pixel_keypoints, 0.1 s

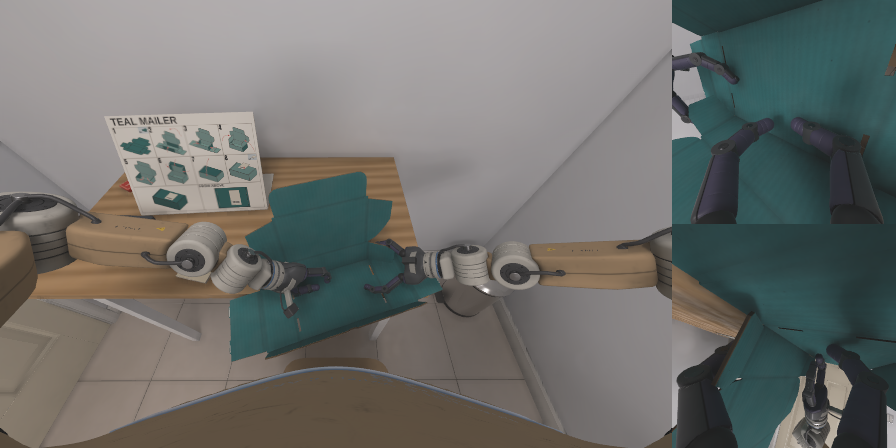R 96 112 610, -78 12 61, -19 89 -41, 97, tips 0 -55 146, 0 58 145. L -41 156 581, 58 32 75, -73 60 32, 19, tips 0 16 144, 0 -19 147. Base. Head 0 52. Camera 1437, 0 -62 -78

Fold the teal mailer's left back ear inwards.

R577559514537531508532585524t500500500i500491502 L450565538476587533492572520t500520505i500500500 B500500500
